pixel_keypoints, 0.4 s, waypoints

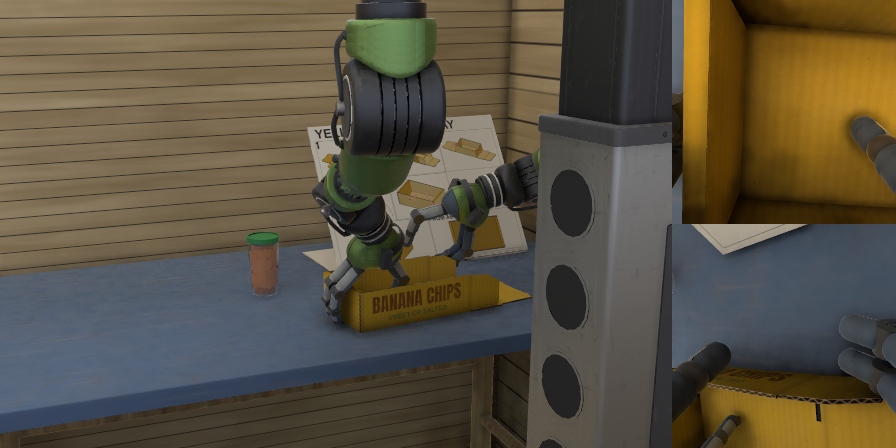R 158 49 1524, -62 72 32, 76 43 49, 66, tips 0 -42 141, 12 41 143, -12 41 142. L 44 133 1376, -15 84 52, 90 -10 42, 85, tips 0 52 145, 12 -51 147, -12 -50 147. Base. Camera 1263, -1 -97 -24

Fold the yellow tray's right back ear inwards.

R641482464579542466611570465t500500500i500500500m500500500 L541542504554629503494639500t500503502i500500500m500497499 B500500500
